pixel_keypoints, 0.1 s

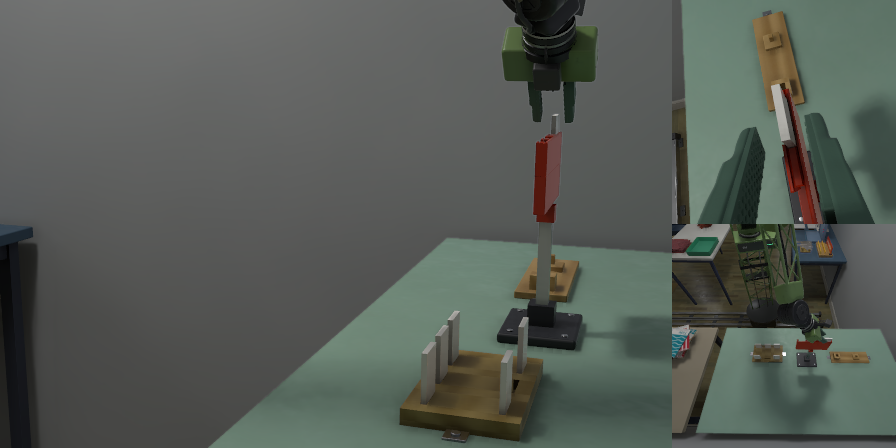R 292 -143 1187, 23 61 76, 94 6 -33, 30. Base. Camera 365, 0 -98 -18

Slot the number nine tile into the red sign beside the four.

R705234461689339464729340463 B500500500
